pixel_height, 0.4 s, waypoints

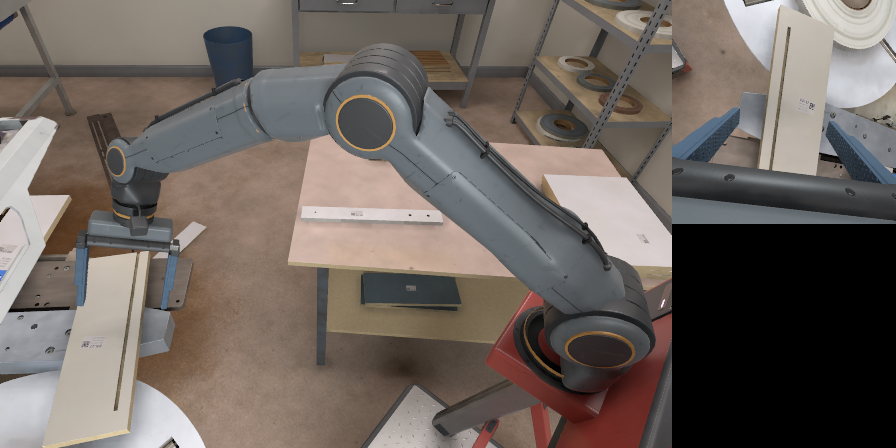R -371 658 465, -24 90 -37, -92 -33 -20, 128. Camera 939, 3 69 72, 100 -4 0

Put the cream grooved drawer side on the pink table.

R105325232503499487500
